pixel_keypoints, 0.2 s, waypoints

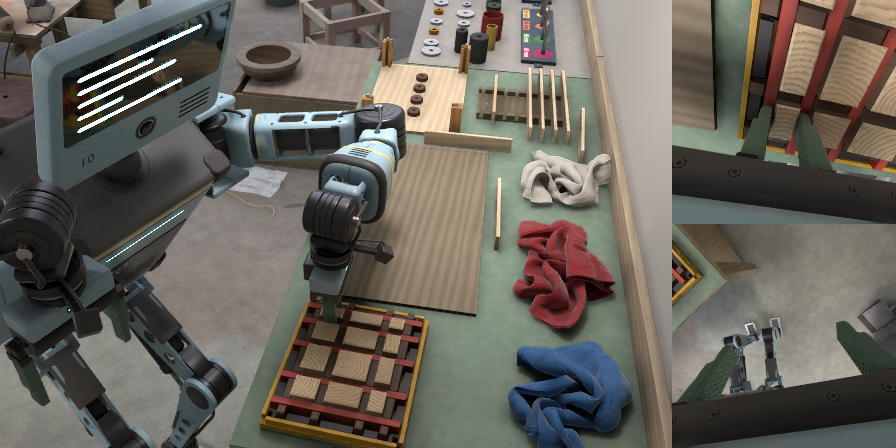R -304 164 853, 1 78 62, -60 50 -62, 110. L -5 150 1221, 1 78 62, -24 60 -76, 28. Base. Camera 930, -1 -78 -62

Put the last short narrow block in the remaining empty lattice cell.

R223594500 L495543495493637495500608495 B500500500
